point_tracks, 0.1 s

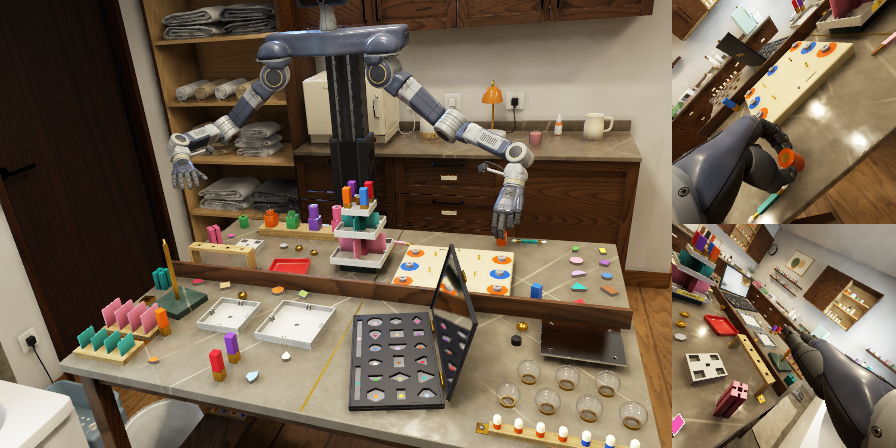R -456 -85 1725, 24 97 -5, 25 -11 -96, 30, tips 56 103 74, 27 144 97, 4 153 102, -17 144 97, -40 123 85. L 497 25 1597, 7 93 37, 51 -35 79, 23, tips 15 -28 124, 24 -66 125, 7 -66 125, -10 -40 63, -21 -40 57. Base. Camera 752, -9 -91 -40
0: (186.1, 161.1, 1.731)
1: (194.3, 198.1, 1.749)
2: (194.2, 195.6, 1.701)
3: (0.056, 0.103, 0.074)
4: (0.027, 0.144, 0.097)
5: (0.004, 0.153, 0.102)
6: (-0.017, 0.144, 0.097)
7: (-0.040, 0.123, 0.085)
10: (502.5, 193.4, 1.553)
11: (502.5, 228.7, 1.614)
12: (498.7, 234.0, 1.580)
13: (0.015, -0.028, 0.124)
14: (0.024, -0.066, 0.125)
15: (0.007, -0.066, 0.125)
16: (-0.010, -0.040, 0.063)
17: (-0.021, -0.040, 0.057)
base: (0.000, 0.000, 0.000)

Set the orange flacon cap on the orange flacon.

10: (503.0, 186.9, 1.544)
11: (502.3, 223.5, 1.599)
12: (499.9, 226.9, 1.577)
13: (0.017, -0.048, 0.118)
14: (0.023, -0.055, 0.122)
15: (0.006, -0.056, 0.121)
16: (-0.010, -0.040, 0.061)
17: (-0.021, -0.040, 0.055)
